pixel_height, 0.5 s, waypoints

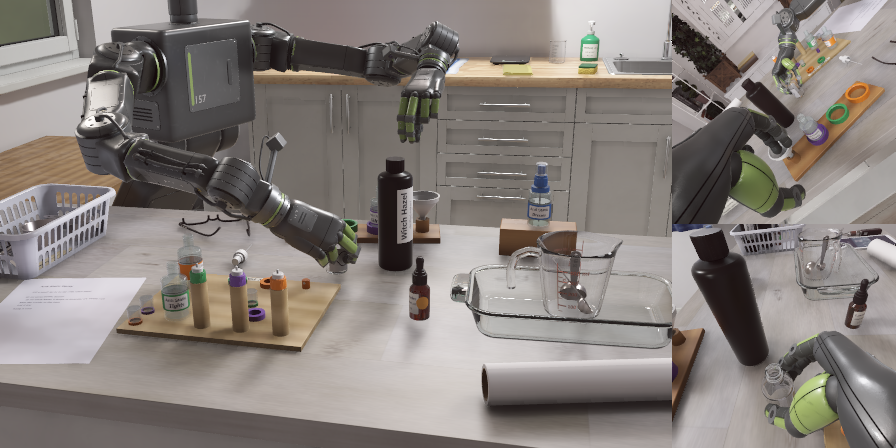R -12 467 1223, 28 76 59, 88 4 -47, 29, tips 15 23 124, 24 66 125, 6 67 125, -10 43 56, -22 42 50. L 142 346 1540, -8 98 -19, 37 21 91, 46, tips 15 -16 124, 24 -77 125, 6 -77 125, -10 -41 66, -21 -39 60. Base. Camera 512, -1 32 95, 100 3 0

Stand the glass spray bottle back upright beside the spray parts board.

R335255035499500502486t502523494i498489497m499489496r500500500l501499501 Lt500499500i500500500m501500500r500500500l500501500 B500500500
